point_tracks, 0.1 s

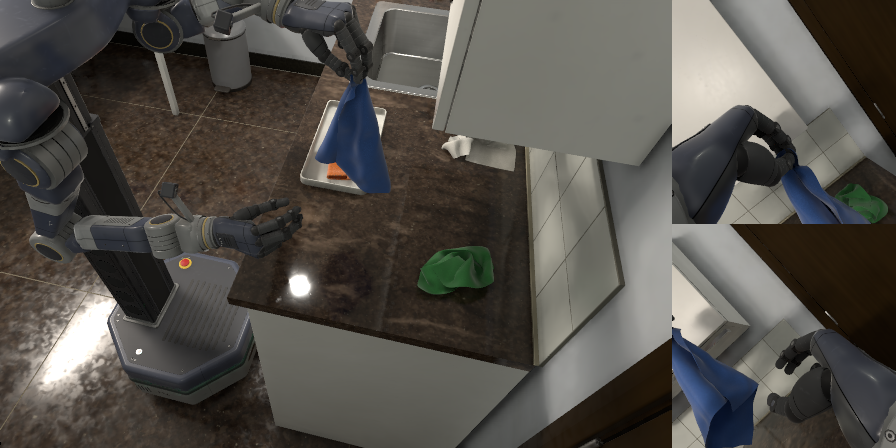R -86 -26 842, 84 -44 32, 51 46 -72, 33, tips 15 22 124, 24 70 125, 6 71 125, -10 40 66, -21 39 59. L 29 -233 727, 54 72 44, -71 10 70, 0, tips 16 -44 122, 23 -54 125, 7 -55 125, -10 -43 56, -22 -42 51. Base. Camera 1761, 3 -62 -79
0: (226.9, 238.0, 0.804)
1: (281.3, 202.0, 0.862)
2: (294.2, 215.0, 0.823)
3: (0.015, 0.022, 0.124)
4: (0.024, 0.070, 0.125)
5: (0.006, 0.071, 0.125)
6: (-0.010, 0.040, 0.066)
7: (-0.021, 0.039, 0.059)
10: (310.7, 2.3, 0.674)
11: (349.1, 75.9, 0.734)
12: (358.5, 71.7, 0.720)
13: (0.016, -0.044, 0.122)
14: (0.023, -0.054, 0.125)
15: (0.007, -0.055, 0.125)
16: (-0.010, -0.043, 0.056)
17: (-0.022, -0.042, 0.051)
base: (0.000, 0.000, 0.000)

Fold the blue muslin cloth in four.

0: (227.7, 234.7, 0.814)
1: (283.6, 199.8, 0.865)
2: (294.8, 213.1, 0.826)
3: (0.015, 0.023, 0.124)
4: (0.024, 0.071, 0.125)
5: (0.006, 0.070, 0.125)
10: (310.6, 1.6, 0.669)
11: (349.2, 75.2, 0.731)
12: (358.8, 71.0, 0.717)
13: (0.017, -0.053, 0.118)
14: (0.022, -0.048, 0.122)
15: (0.006, -0.049, 0.121)
